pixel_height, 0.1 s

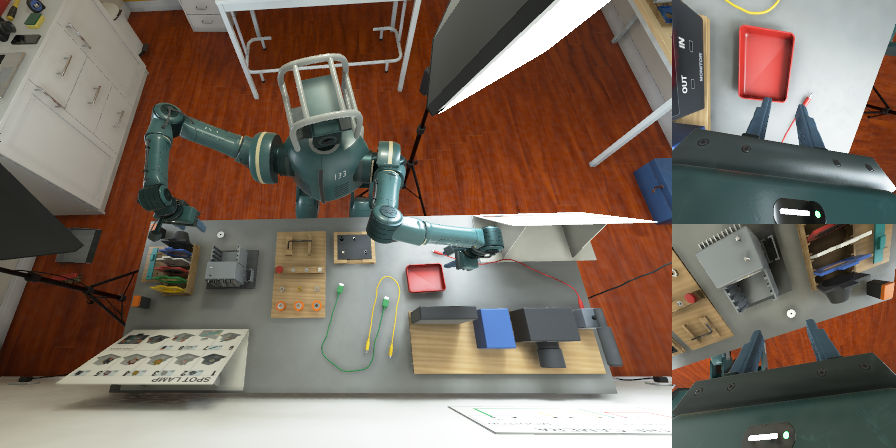R -505 906 374, 0 100 0, -99 0 13, 60. L 333 1019 289, -28 96 2, 5 0 100, 35. Base. Camera 1143, -4 92 38, 100 4 0

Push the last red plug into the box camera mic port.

R192226237 L446253110501516502500 B500500500
